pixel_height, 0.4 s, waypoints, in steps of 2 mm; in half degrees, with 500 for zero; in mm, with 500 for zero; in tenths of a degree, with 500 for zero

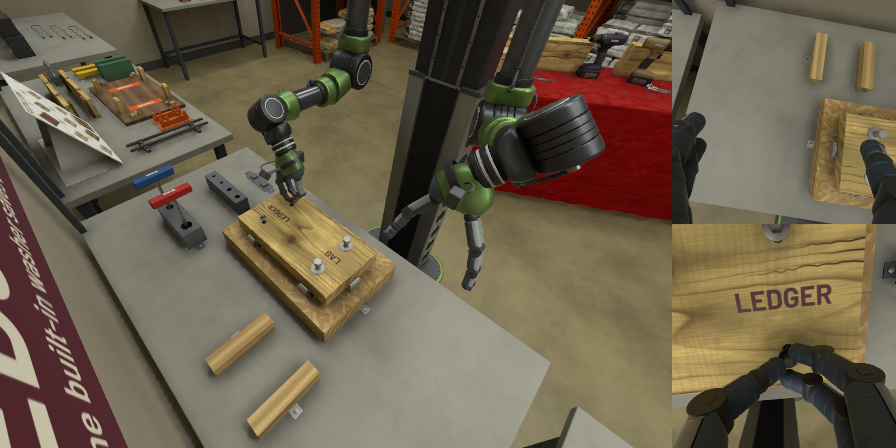R -113 580 646, -1 100 0, -71 -1 71, 0, tips 0 -7 145, 12 13 147, -12 3 145. L 158 392 302, -31 88 -36, -77 0 64, 126, tips 0 75 145, 12 -73 147, -12 -74 147. Base. Camera 1525, 1 73 68, 100 -2 0

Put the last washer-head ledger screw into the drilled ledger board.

R292196471500500500504t500496500i500504500m500504500 L427253566t500500500i500500499m500500500
